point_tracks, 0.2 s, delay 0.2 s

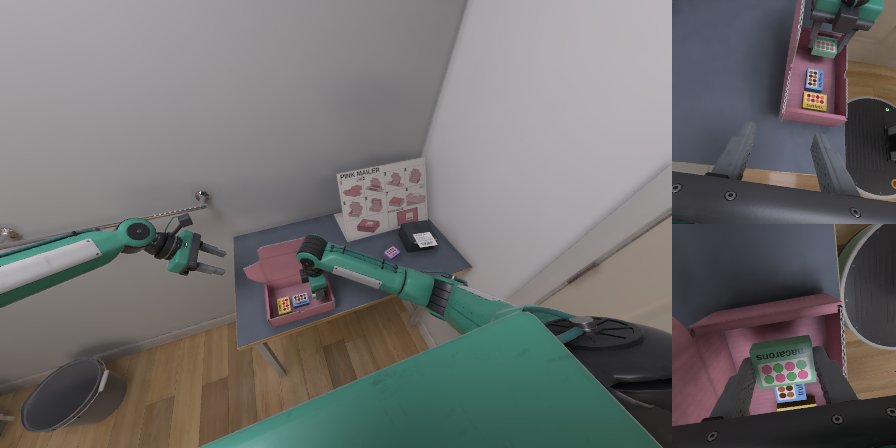R -66 218 764, -1 69 72, 30 69 -66, 55. L -338 112 656, 61 41 68, 28 69 -67, 55. Base. Camera 1556, 0 -70 -72
0: (313.5, 267.6, 0.677)
1: (313.1, 277.6, 0.788)
2: (318.5, 296.9, 0.739)
10: (174.5, 247.8, 0.574)
11: (218.7, 272.0, 0.631)
12: (220.3, 251.5, 0.681)
base: (0.000, 0.000, 0.000)

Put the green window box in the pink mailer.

0: (314.3, 276.3, 0.711)
1: (313.9, 284.9, 0.822)
2: (319.0, 303.3, 0.774)
10: (174.5, 247.8, 0.574)
11: (218.8, 272.0, 0.631)
12: (220.3, 251.5, 0.681)
